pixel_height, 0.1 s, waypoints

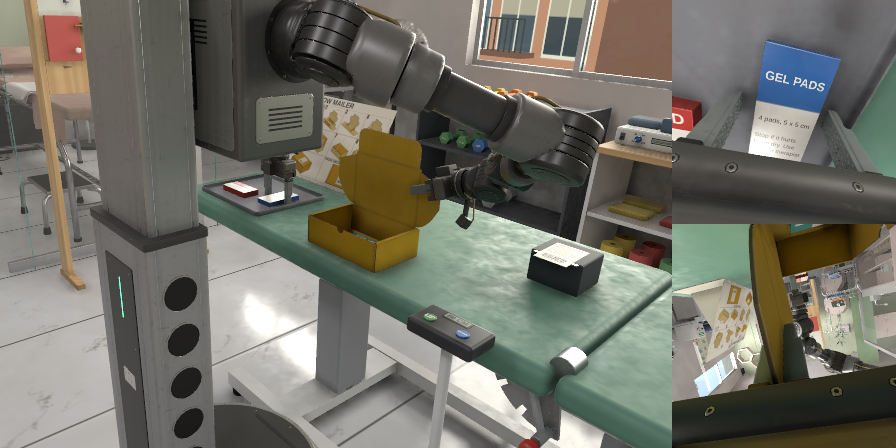R 209 397 1267, -64 34 68, -73 0 -68, 2. L -151 547 1614, -1 100 0, 70 1 -71, 81. Base. Camera 564, 2 36 93, 100 -5 0

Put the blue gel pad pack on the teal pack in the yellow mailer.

R415188167500500499498 L277196017500499499469 B500500500
